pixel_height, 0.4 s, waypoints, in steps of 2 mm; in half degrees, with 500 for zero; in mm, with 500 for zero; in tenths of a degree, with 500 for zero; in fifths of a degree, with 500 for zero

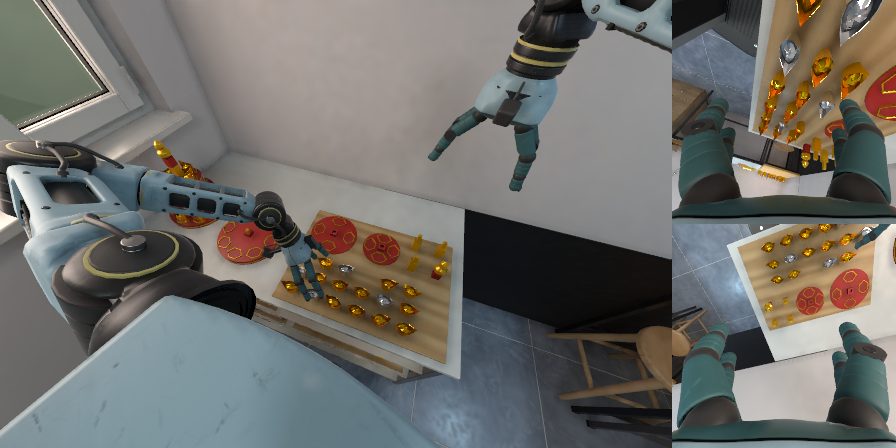R 237 234 315, 0 100 0, -81 0 59, 112, tips 19 -66 131, 19 66 131, -19 66 131, -19 -66 131. L -51 549 263, 41 89 -22, 5 21 98, 112, tips 19 66 131, 19 -66 131, -19 -66 131, -19 66 131. Base. Head 36 52. Camera 1454, 0 79 61, 100 0 0

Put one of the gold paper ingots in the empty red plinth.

R476161610500500500500 L291257444533531544500i500500500m500500500 B500500500 E500500
